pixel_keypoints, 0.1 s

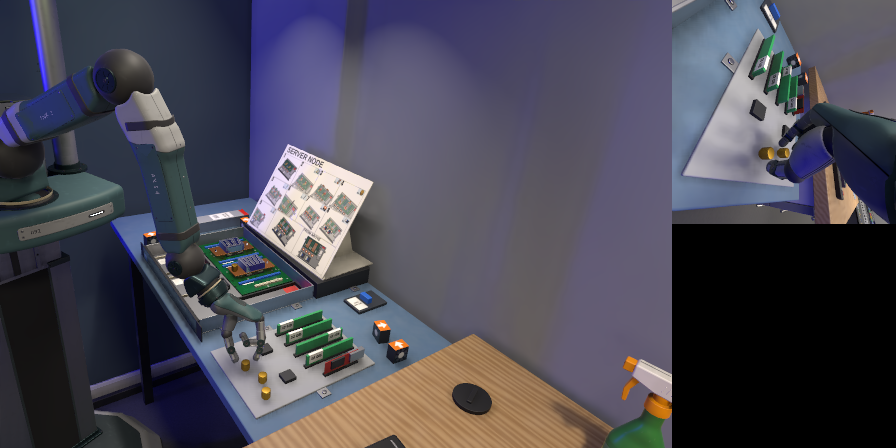R -190 276 960, 3 100 1, 98 -3 20, 15, tips 15 26 124, 15 68 125, 7 43 75. Base. Camera 1548, 9 -91 -40

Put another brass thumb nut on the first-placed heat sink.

R408612503t500500500i501500499m500500500 B500500500
